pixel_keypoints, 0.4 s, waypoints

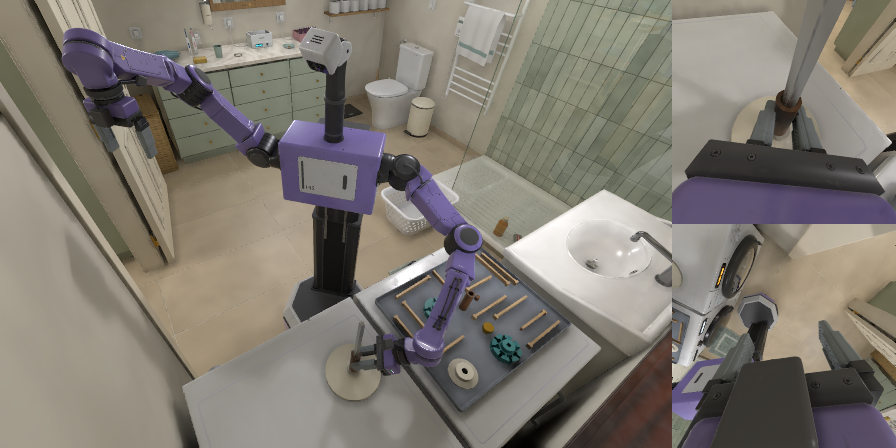R -492 -182 786, -4 71 70, -97 -18 13, 94. L 59 388 936, -87 31 39, 6 -70 71, 27. Base. Camera 1022, 4 -71 -70

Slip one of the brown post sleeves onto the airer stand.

L558691503520692499519711507 B500500500
